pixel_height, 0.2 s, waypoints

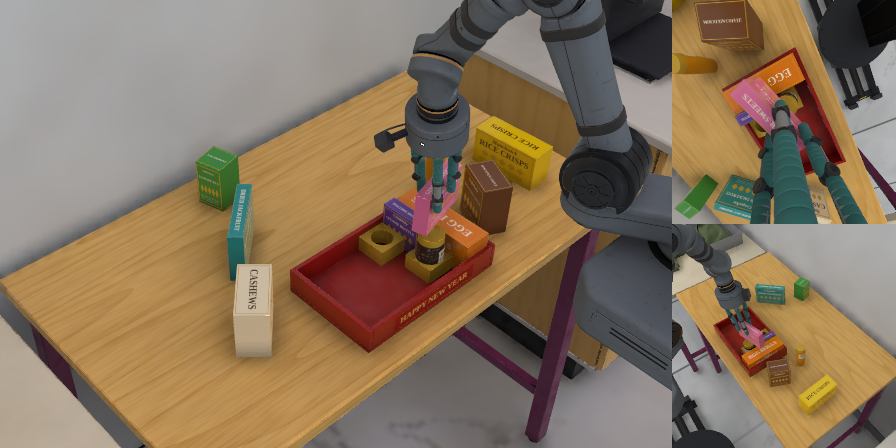R 188 1025 1259, 9 98 19, 85 2 -53, 42. Base. Camera 1216, 1 66 75, 100 -2 0

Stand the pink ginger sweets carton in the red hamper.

R437211180499517500497 B500500500
